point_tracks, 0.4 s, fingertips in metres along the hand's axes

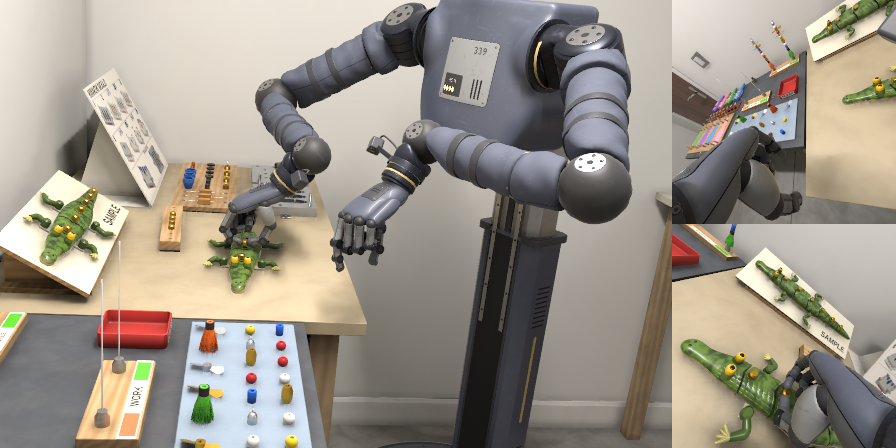R -177 45 1496, -15 95 29, -99 -13 -8, 1, tips 17 36 105, 18 60 107, 7 45 63, -10 43 56, -22 42 51. L 34 59 1263, -9 95 29, 80 -11 59, 34, tips 15 -13 124, 15 -80 125, 6 -43 74, -10 -41 66, -21 -39 60. Base. Camera 527, 9 -95 -29
0: (250.8, 186.8, 1.462)
1: (249.0, 247.1, 1.497)
2: (238.1, 245.7, 1.495)
3 thumb: (0.017, 0.036, 0.105)
4 index: (0.018, 0.060, 0.107)
5 middle: (0.007, 0.045, 0.063)
6 ring: (-0.010, 0.043, 0.056)
7 little: (-0.022, 0.042, 0.051)
10: (363.1, 188.5, 1.227)
11: (368.8, 257.2, 1.278)
12: (342.7, 261.7, 1.247)
13 thumb: (0.015, -0.013, 0.124)
14 index: (0.015, -0.080, 0.125)
15 middle: (0.006, -0.043, 0.074)
16 ring: (-0.010, -0.041, 0.066)
17 little: (-0.021, -0.039, 0.060)
base: (0.000, 0.000, 0.000)

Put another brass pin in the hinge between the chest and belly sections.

0: (249.2, 186.6, 1.461)
1: (247.7, 246.7, 1.497)
2: (237.3, 245.5, 1.496)
3 thumb: (0.022, 0.064, 0.084)
4 index: (0.026, 0.028, 0.081)
7 little: (-0.021, 0.042, 0.051)
10: (361.8, 188.7, 1.227)
11: (367.6, 257.4, 1.278)
12: (341.5, 261.9, 1.247)
13 thumb: (0.015, -0.012, 0.124)
15 middle: (0.006, -0.044, 0.073)
17 little: (-0.022, -0.039, 0.059)
